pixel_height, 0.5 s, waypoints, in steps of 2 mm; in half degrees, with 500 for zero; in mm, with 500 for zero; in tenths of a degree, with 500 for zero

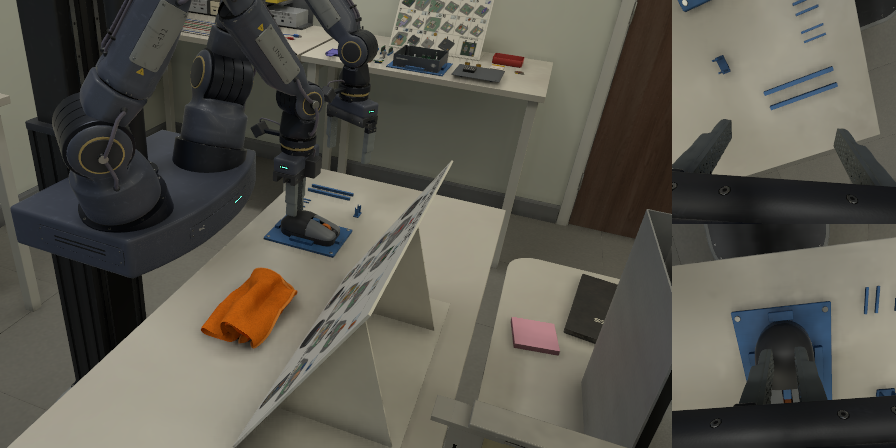R -42 555 1039, 0 100 -1, 38 1 93, 20. L 65 501 1224, 0 100 0, -69 -1 72, 99. Base. Camera 1413, 4 49 87, 100 -7 0

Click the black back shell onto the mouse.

R293210424500500500499 L347149456500500500500 B500500500
